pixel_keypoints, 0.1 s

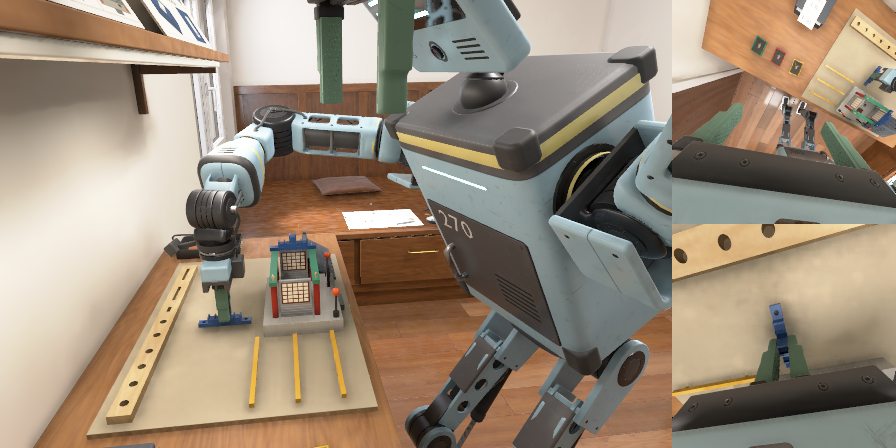R -214 170 834, 2 94 34, -12 -34 94, 13. L 18 -109 360, 1 94 34, -37 -31 88, 110. Base. Camera 478, -2 -94 -34

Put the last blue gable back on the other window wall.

R381518485387609493388602479 L520099500 B500500500
